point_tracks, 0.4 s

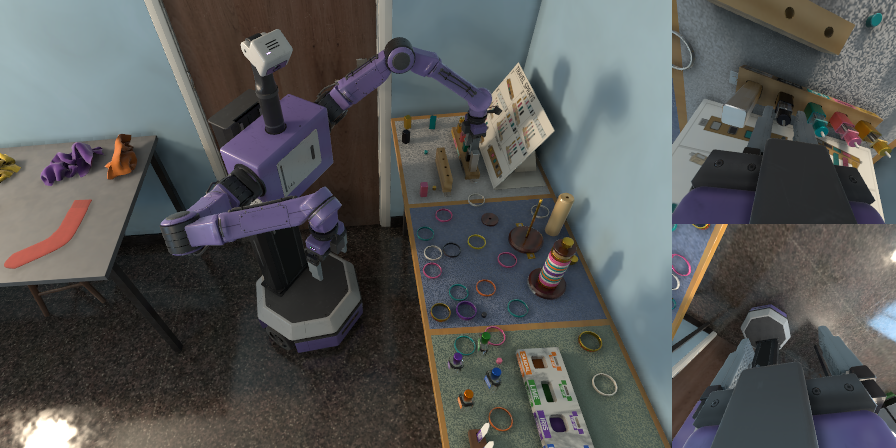R -16 95 1162, 9 64 77, -59 65 -48, 94. L 518 -299 1716, 9 64 77, -19 -74 64, 32. Base. Camera 1263, -9 -64 -77
0: (323.7, 230.9, 1.070)
1: (341.4, 244.8, 1.189)
2: (315.3, 275.3, 1.135)
10: (475.2, 119.3, 1.624)
11: (467.9, 140.6, 1.733)
12: (473.0, 149.1, 1.699)
base: (0.000, 0.000, 0.000)

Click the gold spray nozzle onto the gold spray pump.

0: (323.7, 230.8, 1.070)
1: (341.3, 244.7, 1.189)
2: (315.2, 275.3, 1.135)
10: (475.5, 108.8, 1.580)
11: (464.9, 132.7, 1.686)
12: (476.5, 138.6, 1.659)
